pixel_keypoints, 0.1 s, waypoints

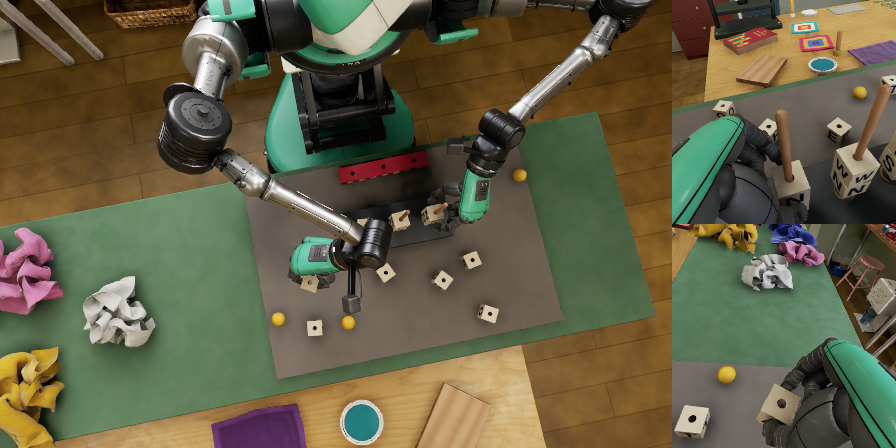R -53 116 933, -6 47 88, -98 -20 4, 16, tips 16 24 124, 15 66 125, 7 45 62, -10 42 56, -22 41 51. L 209 -20 973, -51 24 83, -23 -96 14, 24, tips 15 -18 124, 15 -70 126, 7 -44 63, -10 -42 57, -22 -41 52. Base. Camera 1865, 0 -14 -99

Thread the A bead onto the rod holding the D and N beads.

R493516435500559443488558441t500512497i502489497m500500500r500500500l500500500 L648456493600462495607502492t500508500i500488500m499501509r500501507l501502505 B500500500
